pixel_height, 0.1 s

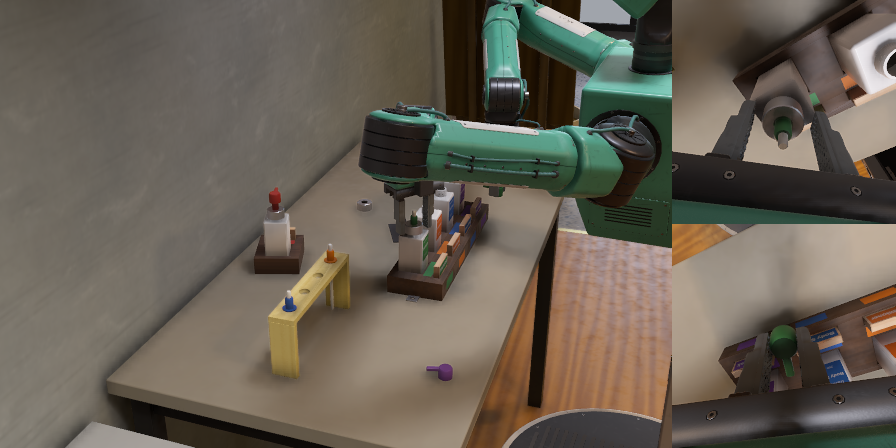R 327 732 1719, -1 100 1, -56 0 -83, 23. L 134 735 1554, 0 100 0, 88 0 47, 52. Base. Camera 867, -1 43 91, 100 3 0

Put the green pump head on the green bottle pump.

R488167190500454499477 L413217147 B500500500
